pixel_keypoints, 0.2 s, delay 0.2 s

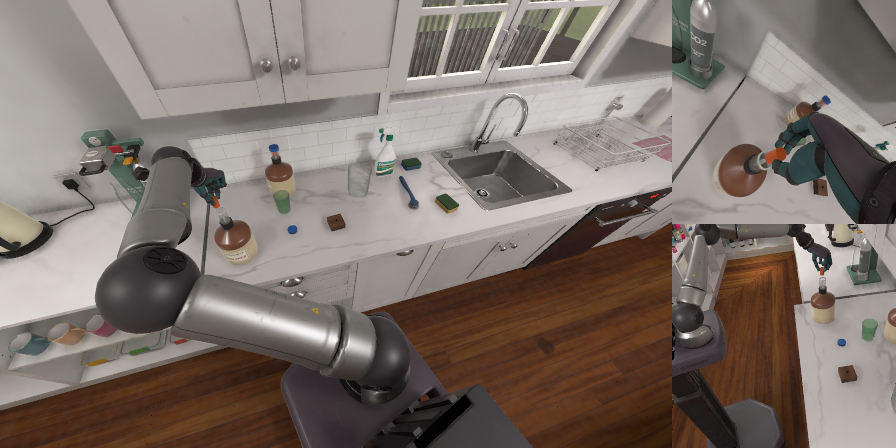R -386 -81 760, 0 65 76, -11 -76 64, 14, tips 16 32 124, 24 62 126, 7 59 126, -10 43 56, -22 42 51. Base. Camera 833, 0 -65 -76

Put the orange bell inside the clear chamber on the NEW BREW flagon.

R367428540381475543383468530t500509498i499495498m500496498r500499500l501500500 B500500500
